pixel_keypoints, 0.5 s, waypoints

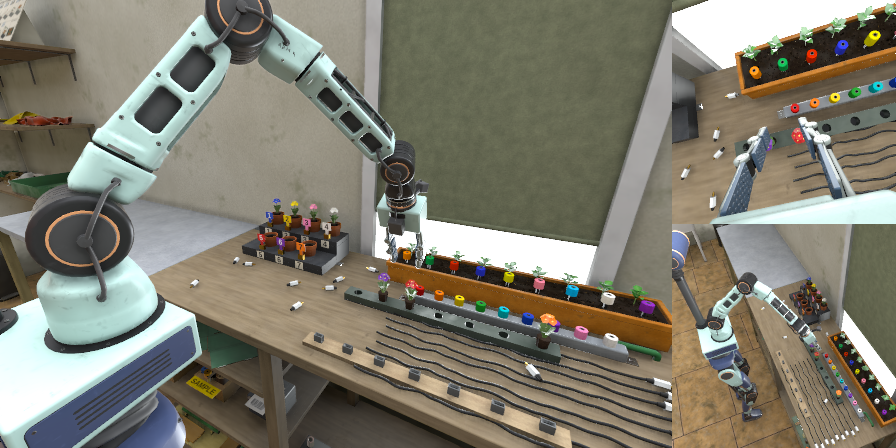R 177 83 800, 20 72 67, 87 17 -45, 52. Base. Camera 516, -1 -94 -35

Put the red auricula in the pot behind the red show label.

R572518485561563487589573486 B500500500
